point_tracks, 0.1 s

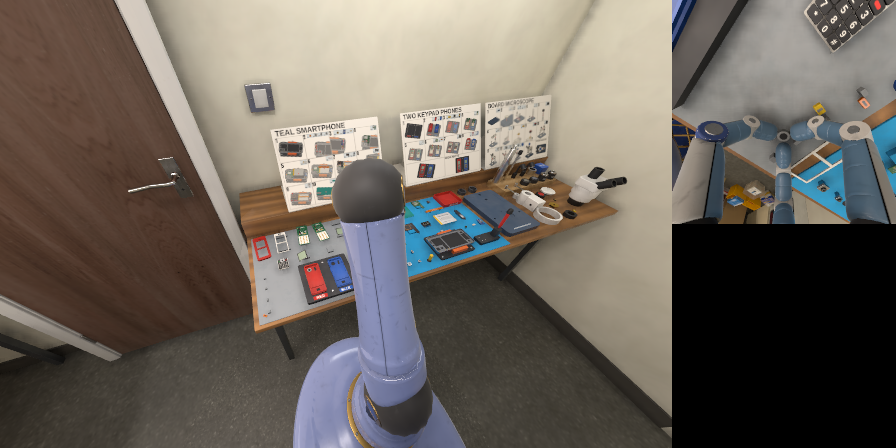R 151 153 776, 1 73 68, 83 -39 40, 17, tips 0 -17 132, 14 8 132, -15 8 133. Base. Camera 647, 0 -72 -69
0: (383.3, 244.1, 0.694)
1: (374.5, 269.7, 0.769)
2: (382.6, 264.7, 0.784)
3: (0.000, -0.017, 0.132)
4: (0.014, 0.008, 0.132)
5: (-0.015, 0.008, 0.133)
base: (0.000, 0.000, 0.000)

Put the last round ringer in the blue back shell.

0: (383.4, 244.0, 0.694)
1: (374.9, 269.3, 0.770)
2: (382.2, 264.8, 0.783)
3: (0.000, -0.014, 0.132)
4: (0.012, 0.007, 0.132)
5: (-0.012, 0.007, 0.133)
